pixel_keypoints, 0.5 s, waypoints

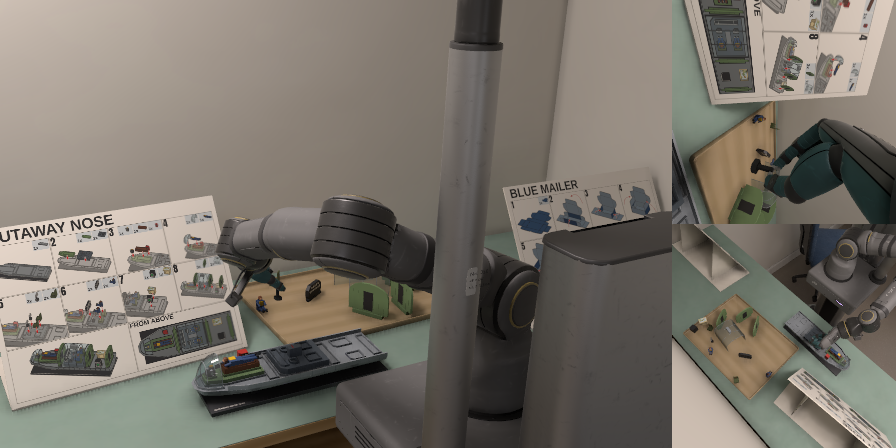R -106 108 1322, 57 54 62, -56 -30 77, 3, tips 13 27 104, 14 49 106, 5 38 53. Base. Camera 710, 2 -94 -34

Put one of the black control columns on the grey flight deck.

R400605484449660479445653477t501512496i502489496m500499501 B500500500
